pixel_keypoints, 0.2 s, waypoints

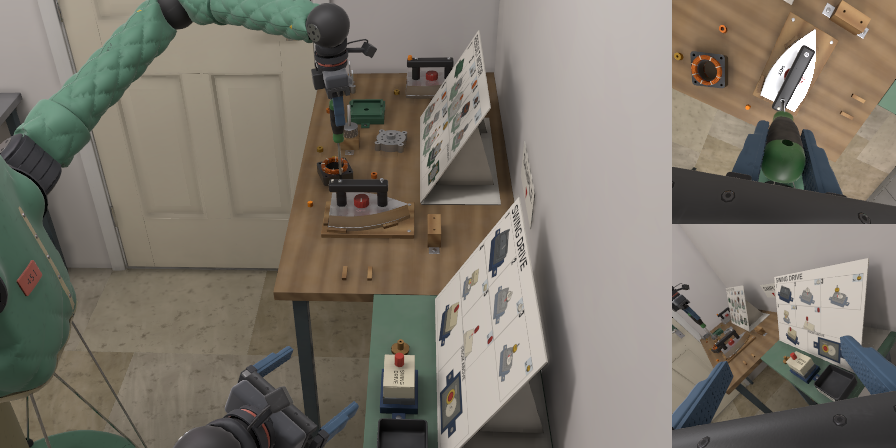R -27 217 1107, 60 -31 74, 74 56 -36, 110. L 6 -235 1763, 10 79 60, 16 59 -79, 31. Base. Camera 1151, -5 -80 -60

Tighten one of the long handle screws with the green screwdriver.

R421801500445692500515781500 L496262499506342504496332497 B500500500
